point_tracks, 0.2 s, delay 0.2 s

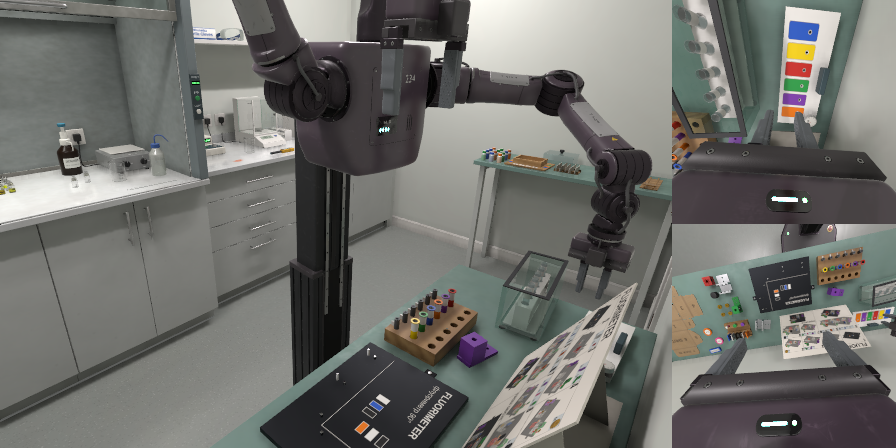R 111 -160 531, -2 92 38, 73 -25 63, 110. L 576 149 926, -2 93 38, 72 27 -64, 29. Base. Camera 639, 2 -92 -38
0: (429.7, -4.1, 0.485)
1: (387.5, 103.7, 0.490)
2: (447.9, 97.9, 0.572)
10: (602.5, 240.7, 0.880)
11: (601.0, 292.9, 0.910)
12: (576.7, 284.7, 0.941)
base: (0.000, 0.000, 0.000)

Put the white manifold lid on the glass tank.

0: (429.2, -4.1, 0.485)
1: (387.1, 103.9, 0.489)
2: (447.6, 97.9, 0.572)
10: (619.0, 267.4, 0.897)
11: (627.2, 321.5, 0.914)
12: (583.0, 305.4, 0.972)
